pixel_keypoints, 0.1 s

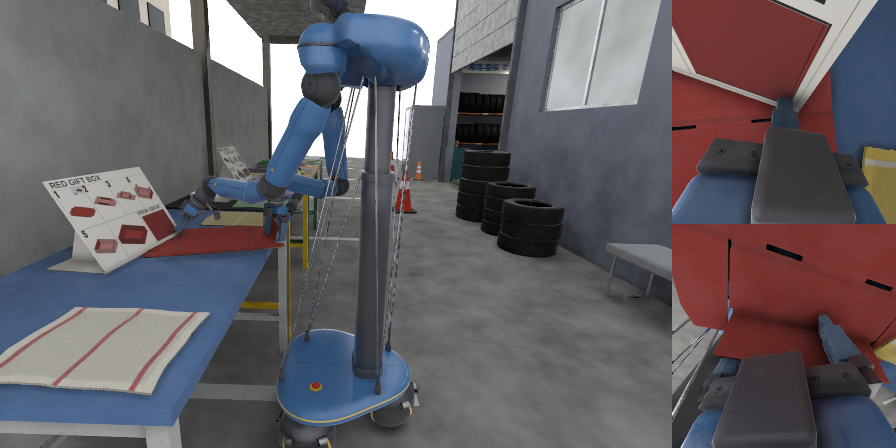R -245 42 1422, -9 96 25, -69 -24 68, 94. L -623 18 1419, -64 75 15, -7 -26 96, 0. Base. Camera 1232, 3 -97 -26

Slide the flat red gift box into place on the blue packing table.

R440471503449521502434511505 L356472498339504498337506498 B500500500
